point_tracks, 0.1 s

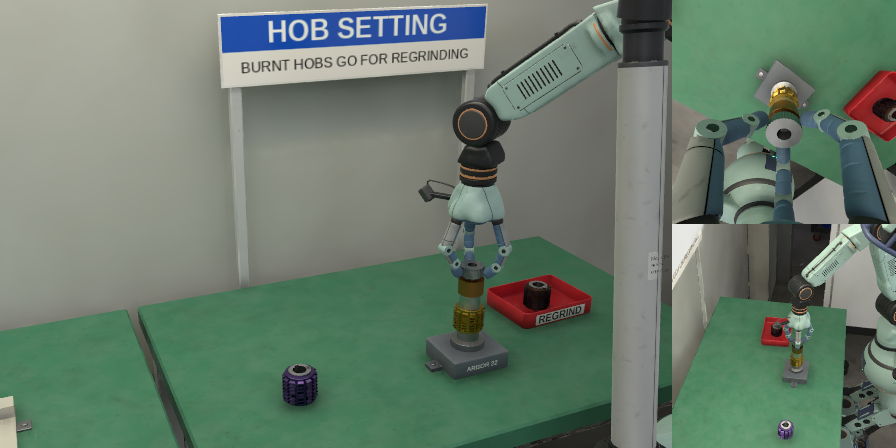R 230 71 1291, 0 94 35, 88 -17 45, 42, tips 0 -29 146, 25 15 147, -26 14 146. Camera 701, 0 -94 -35
0: (475.5, 197.9, 1.249)
1: (456.1, 268.7, 1.277)
2: (485.3, 261.6, 1.305)
3: (0.000, -0.029, 0.146)
4: (0.025, 0.015, 0.147)
5: (-0.026, 0.014, 0.146)

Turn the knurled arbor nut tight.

0: (475.5, 198.0, 1.249)
1: (462.6, 271.9, 1.265)
2: (478.8, 258.8, 1.317)
3: (0.000, -0.030, 0.146)
4: (0.027, 0.016, 0.147)
5: (-0.027, 0.015, 0.146)
